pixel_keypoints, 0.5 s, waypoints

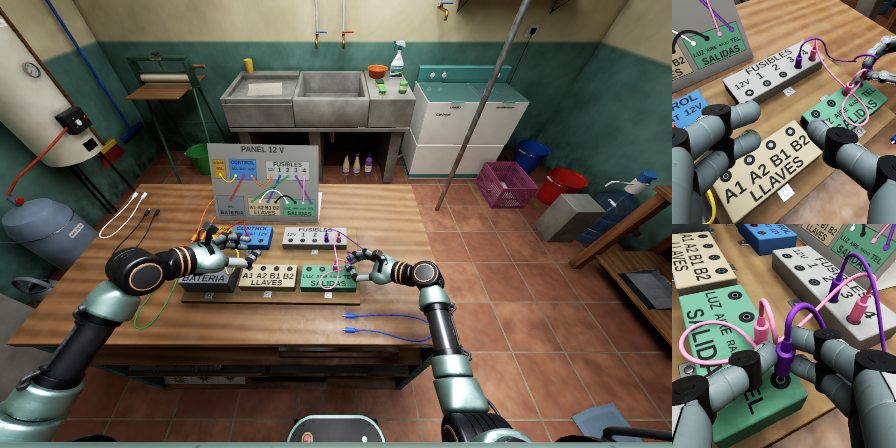R 47 121 759, -78 -6 63, 45 -75 49, 5, tips 0 -12 145, 12 9 146, -12 11 147. L -220 62 621, 53 -8 85, 77 47 -43, 32, tips 0 25 145, 12 -24 146, -12 -24 147. Base. Head 0 48. Camera 746, 0 -67 -74

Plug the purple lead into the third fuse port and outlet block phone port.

R549568505513561508515555502t500517491i500488495m500484493 L367549500420544497406526502t500501500i500500500m500500500 B500500500
